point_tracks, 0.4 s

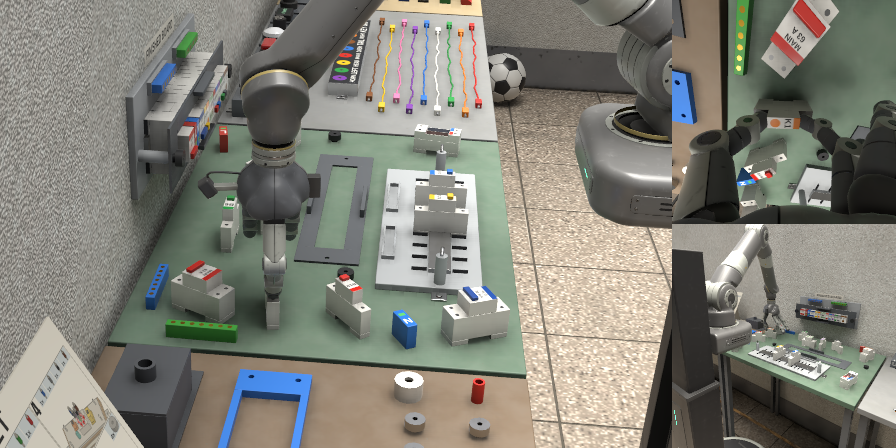R -91 68 1545, -4 89 46, -9 -46 88, 37, tips 0 -32 175, 30 118 163, 0 28 177, -30 114 166. Camera 837, 4 -89 -45
0: (272.2, 195.3, 1.490)
1: (272.2, 280.8, 1.520)
2: (270.8, 260.9, 1.570)
3: (0.000, -0.032, 0.175)
4: (0.030, 0.118, 0.163)
5: (0.000, 0.028, 0.177)
6: (-0.030, 0.114, 0.166)

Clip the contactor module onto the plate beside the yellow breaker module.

0: (272.2, 181.5, 1.480)
1: (271.9, 265.1, 1.517)
2: (270.9, 250.8, 1.554)
3: (0.000, 0.000, 0.162)
4: (0.030, 0.106, 0.171)
5: (0.000, -0.018, 0.153)
6: (-0.030, 0.109, 0.169)
